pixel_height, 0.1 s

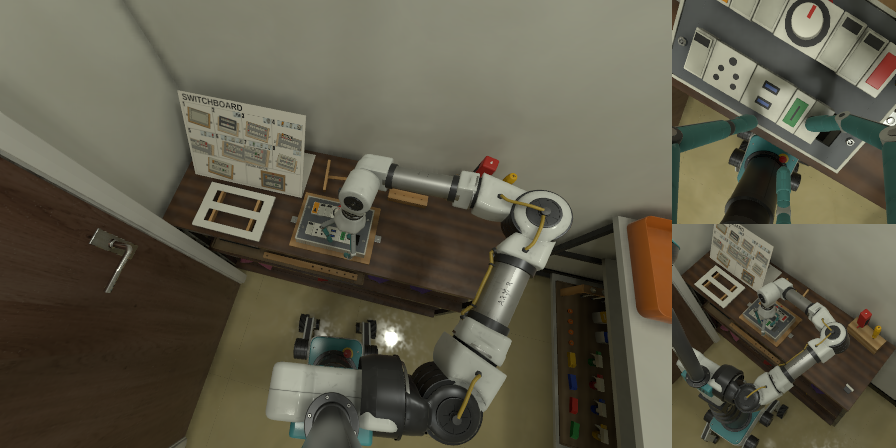R 17 877 274, -11 99 -11, 97 8 -24, 60, tips 0 -38 200, 29 15 196, -33 19 199. Base. Camera 954, 0 93 36, 100 0 0

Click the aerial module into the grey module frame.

R341242090498500501507t500500500i508508506m500500500 B500500500
